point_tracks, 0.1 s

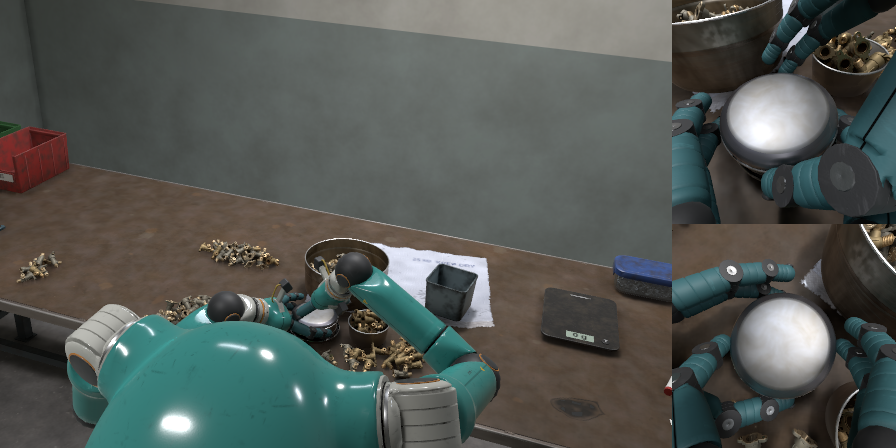R -46 195 1491, -34 45 83, 83 -28 49, 103, tips 0 -59 145, 12 64 147, -12 58 149. L -51 211 1493, 71 18 68, 54 48 -69, 101, tips 0 51 149, 12 -75 147, -12 -58 148. Camera 896, 5 -89 -45
0: (332.6, 291.5, 1.392)
1: (290.5, 320.9, 1.461)
2: (337.2, 301.9, 1.522)
3: (0.000, -0.059, 0.145)
4: (0.012, 0.064, 0.147)
5: (-0.012, 0.058, 0.149)
10: (269.7, 313.3, 1.412)
11: (326.2, 334.4, 1.451)
12: (298.3, 302.8, 1.535)
13: (0.000, 0.051, 0.149)
14: (0.012, -0.075, 0.147)
15: (-0.012, -0.058, 0.148)

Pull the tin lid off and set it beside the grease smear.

0: (331.9, 291.8, 1.391)
1: (292.7, 319.9, 1.464)
2: (333.1, 303.7, 1.516)
3: (0.000, -0.037, 0.146)
5: (-0.012, 0.036, 0.151)
10: (270.3, 313.0, 1.413)
11: (324.9, 332.0, 1.457)
12: (300.3, 304.3, 1.531)
13: (0.000, 0.030, 0.149)
14: (0.012, -0.074, 0.147)
15: (-0.012, -0.031, 0.149)
